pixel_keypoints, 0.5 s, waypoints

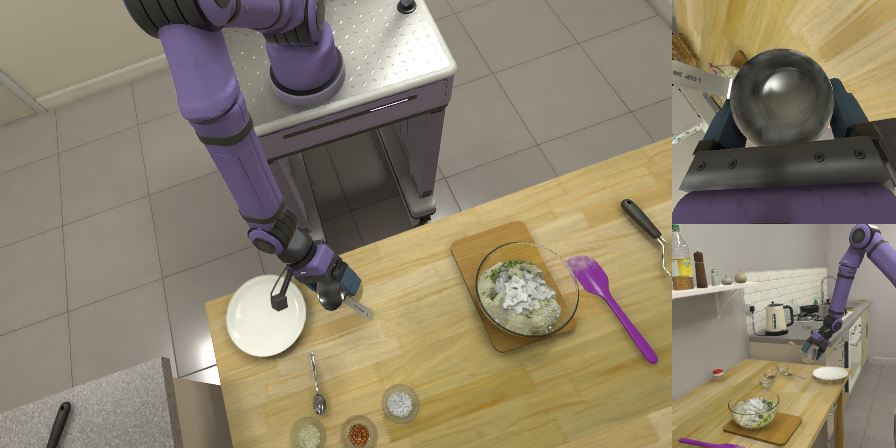R 2 125 907, 62 62 48, -68 13 72, 81. Camera 1830, -13 -39 -91

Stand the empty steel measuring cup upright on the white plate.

R411552582452610609416612563
